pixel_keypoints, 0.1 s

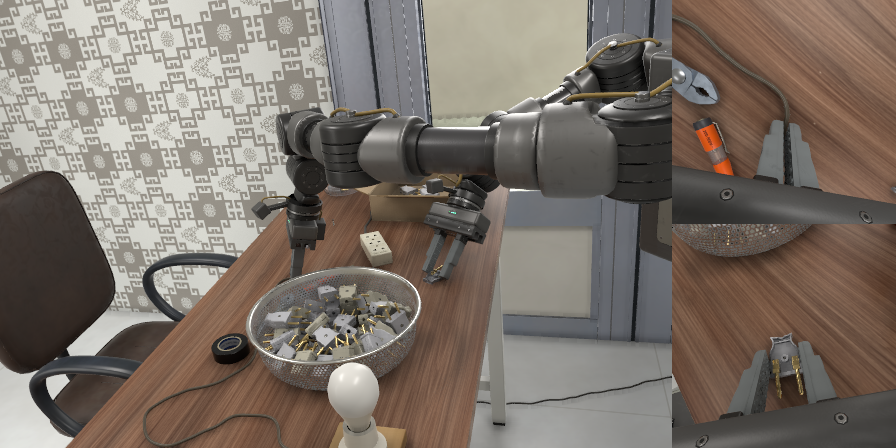R 188 84 1156, -41 91 -12, -68 -21 71, 30. L -79 95 1229, -13 92 36, -15 -38 91, 4. Camera 1335, -14 -90 -40

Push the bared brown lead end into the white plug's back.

R624479500604568509595564491 L469485503461564506464576495
